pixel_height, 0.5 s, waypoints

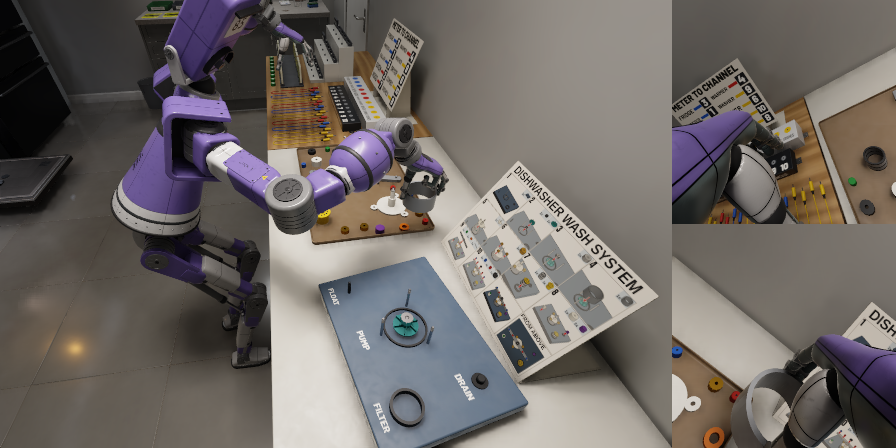R 226 566 766, 0 100 0, 97 0 25, 83, tips 15 -3 125, 24 95 126, 6 94 126, -10 43 55. L -148 396 1287, 0 100 0, -93 0 -36, 96, tips 15 12 123, 21 -106 124, 4 -106 125, -13 -107 122. Base. Camera 730, 0 66 75, 100 1 0

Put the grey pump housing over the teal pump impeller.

R420191163500500500486t500511501i500497500m500491499r500500500 L294064333500500500500 B525467356
